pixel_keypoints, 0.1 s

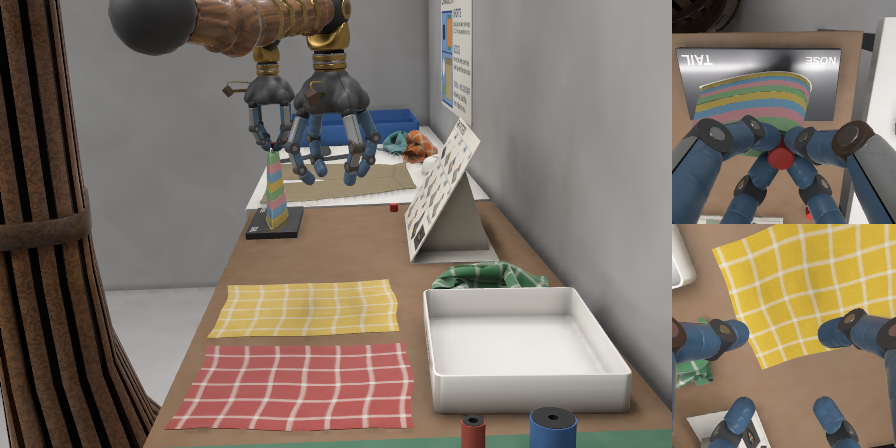R -2 -95 1385, 5 97 25, -47 -20 86, 85, tips 0 -52 179, 51 0 179, 0 52 179, -52 0 179. L -169 -213 2042, 4 97 25, -69 -15 70, 14, tips 0 14 178, 18 0 178, 0 -19 179, -16 -1 178. Base. Camera 522, -4 -97 -26

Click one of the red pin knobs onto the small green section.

R495321500512427502486414499t500500500i500500500m500500500r500501500 L433316501434383498439383503t501478485i466494475m502536474r529502480
